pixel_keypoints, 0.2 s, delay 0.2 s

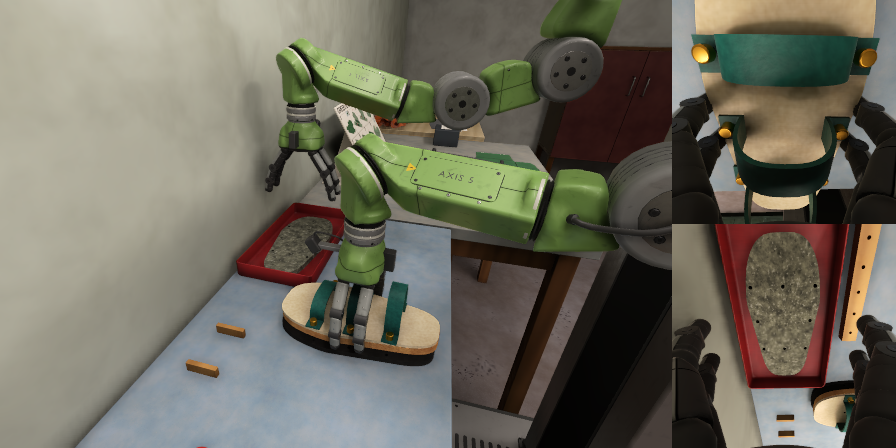R -74 -81 803, -2 88 47, 96 16 -25, 126, tips 18 -74 147, 18 74 147, -18 74 147, -18 -74 147. L 37 151 592, -2 88 47, 33 -43 84, 113, tips 18 64 147, 18 -65 147, -18 -59 147, -18 59 147. Base. Camera 1224, 2 -88 -47

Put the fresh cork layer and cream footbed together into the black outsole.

R465365500t500500500i500500500m500499500r500501500 L526552508530610497510680519t500480502i500532502m500531500r500470500 B500500500
